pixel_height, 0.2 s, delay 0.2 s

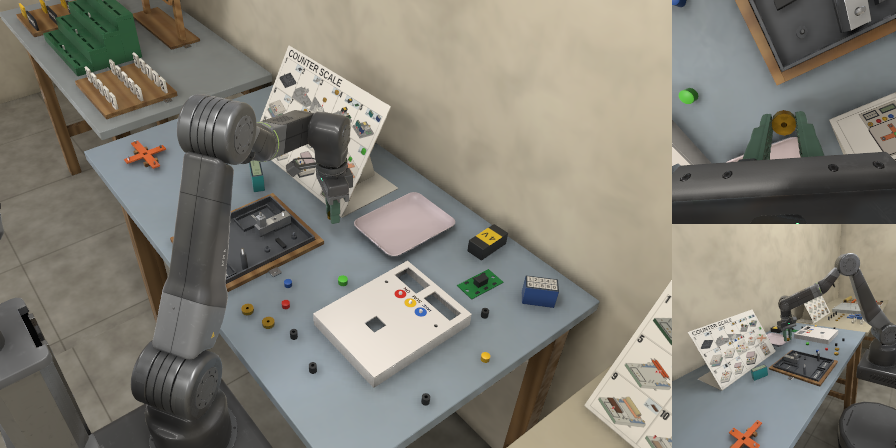R -19 967 1157, 0 100 0, -28 0 96, 25. Base. Camera 1050, -1 65 76, 100 1 0

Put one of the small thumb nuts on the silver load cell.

R295202082499438501475 B500500500
